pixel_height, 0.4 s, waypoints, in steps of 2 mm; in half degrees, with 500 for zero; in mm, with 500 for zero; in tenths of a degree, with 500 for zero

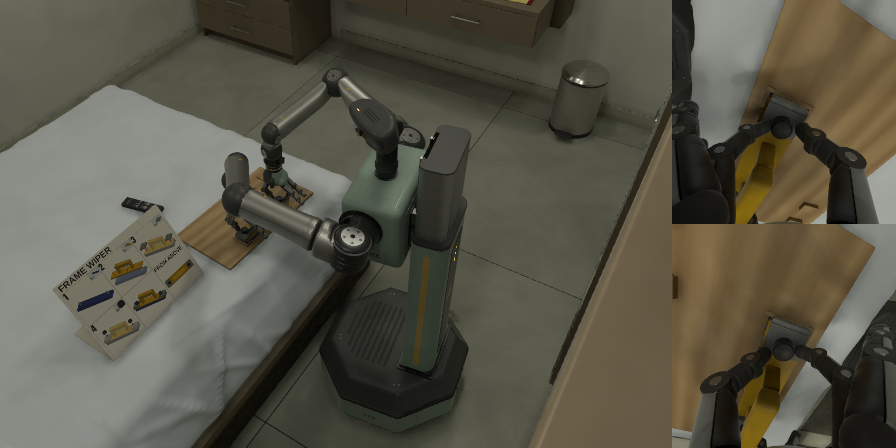R -272 1584 1686, 0 100 0, 99 0 -17, 26, tips 0 -24 145, 23 95 136, 0 20 146, -23 96 135. L -390 1585 1528, 0 100 0, -97 0 26, 27, tips 0 22 144, 23 -95 136, 0 -23 146, -23 -95 135. Base. Camera 1648, -2 72 70, 100 3 0

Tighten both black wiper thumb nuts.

R277196032500447500479t500513496i500497502m500481493r500497502 L242227032500447500478t500488496i500501501m500519493r500501501 B500500500
